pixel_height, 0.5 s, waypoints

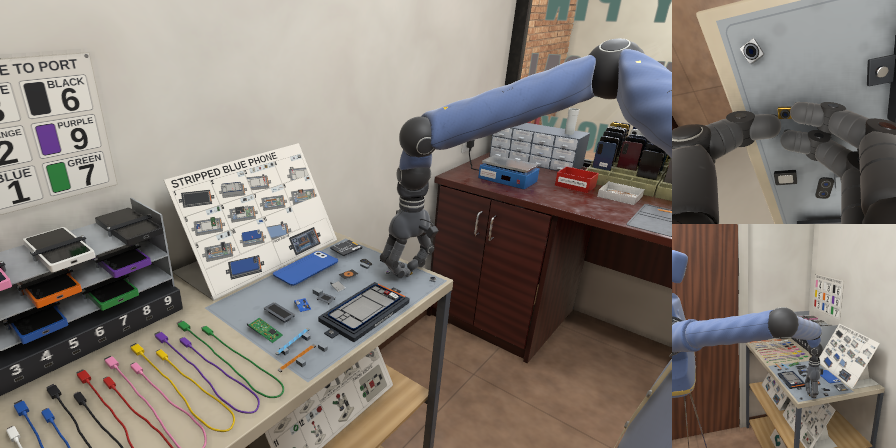R 179 631 1058, 0 100 0, -85 0 -53, 4, tips 0 -15 159, 15 15 160, -15 8 159. Base. Camera 636, 0 42 91, 100 1 0

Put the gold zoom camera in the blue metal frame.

R405266018500499500496t500502498i500496498m500499499 B500500500
